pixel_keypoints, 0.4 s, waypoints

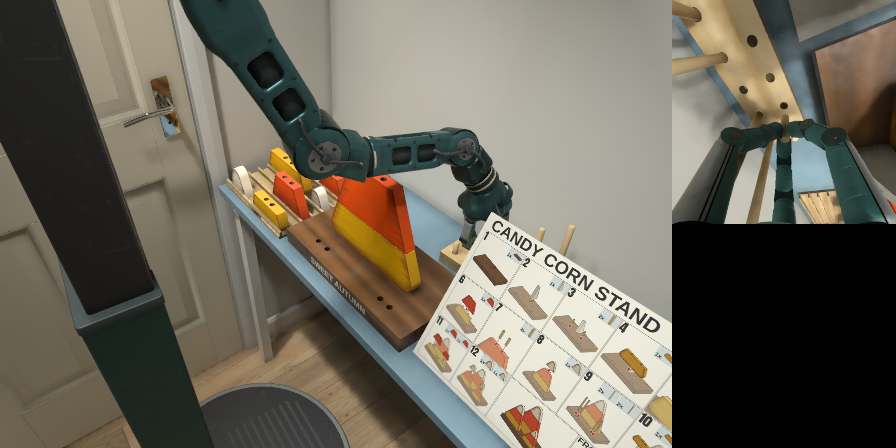R 289 33 1033, 5 69 73, -97 -15 20, 6, tips 0 -10 151, 10 6 151, -10 6 151. Base. Camera 780, -2 -78 -63

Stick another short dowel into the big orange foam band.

R615365438614441445597440441t500517490i477486483m523487483 B500500500
